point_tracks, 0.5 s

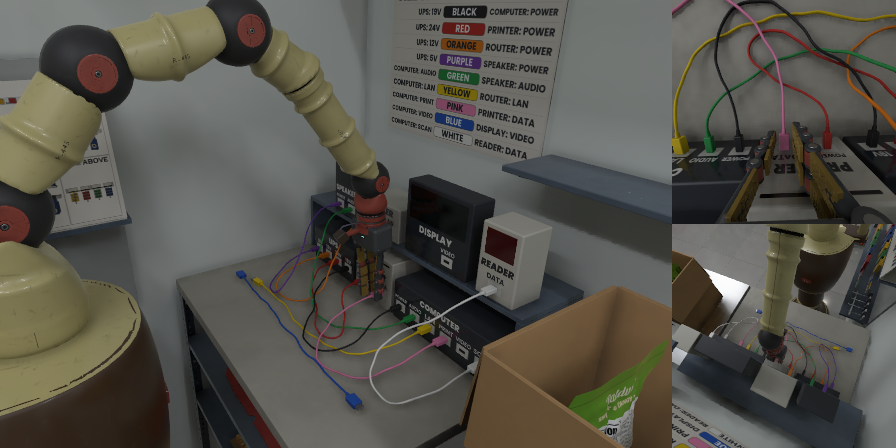R 88 154 1170, 5 90 44, -54 -34 77, 25. Base. Camera 660, 0 -92 -40
0: (370.9, 243.6, 1.117)
1: (377.9, 292.5, 1.152)
2: (366.4, 284.1, 1.187)
base: (0.000, 0.000, 0.000)

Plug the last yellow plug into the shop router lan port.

0: (359.6, 235.7, 1.095)
1: (366.7, 285.3, 1.132)
2: (355.7, 277.9, 1.162)
